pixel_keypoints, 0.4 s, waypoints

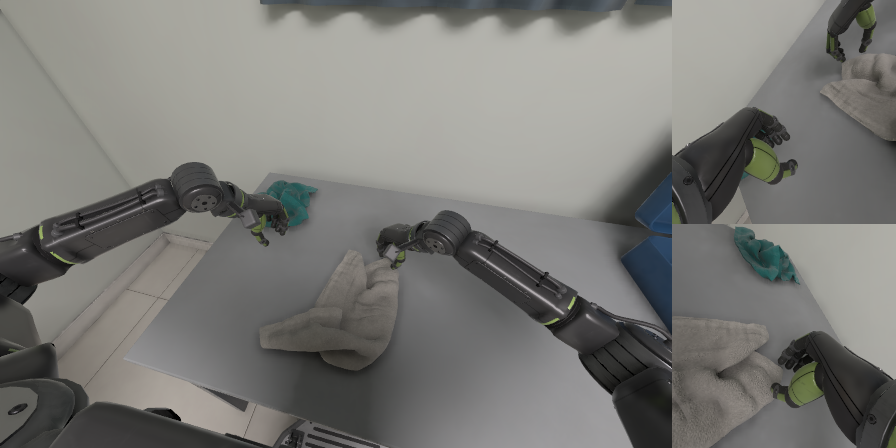R 139 91 645, -2 71 71, -43 -64 63, 31, tips 15 24 124, 21 70 125, 4 70 125, -12 70 122, -28 72 109. L -151 28 592, 0 71 70, -61 55 -56, 32, tips 15 -23 124, 21 -70 125, 4 -71 125, -13 -71 122, -28 -73 110. Base. Head 13 45. Camera 1338, 0 -70 -71

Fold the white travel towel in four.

R558518529557574524544550529t500500500i500500500r500500500l500501500 L427457500430524504444508497t500499501i500500500m500500500r500499500l500500500 B500500500 E499500
